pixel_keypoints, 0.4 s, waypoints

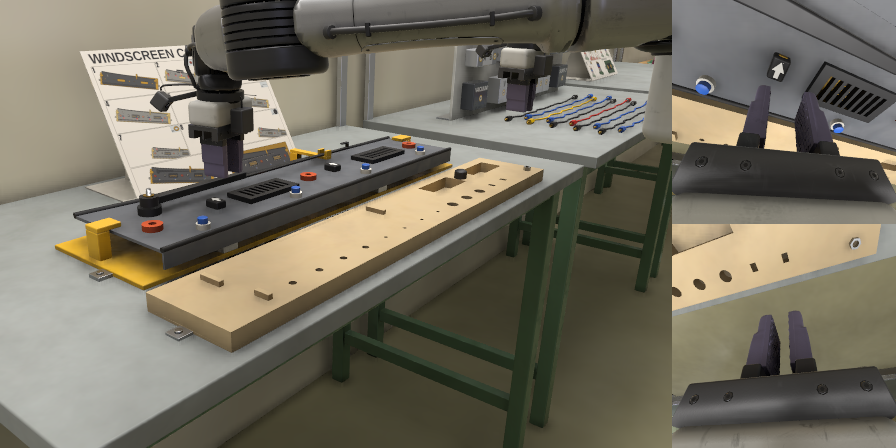R 348 -227 1193, -2 94 34, 69 -24 69, 13. L -174 -89 974, -2 94 34, 44 -30 85, 28. Base. Camera 344, 2 -94 -34

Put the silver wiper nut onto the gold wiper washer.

R689222500 L479300550482406549476417547 B500500500
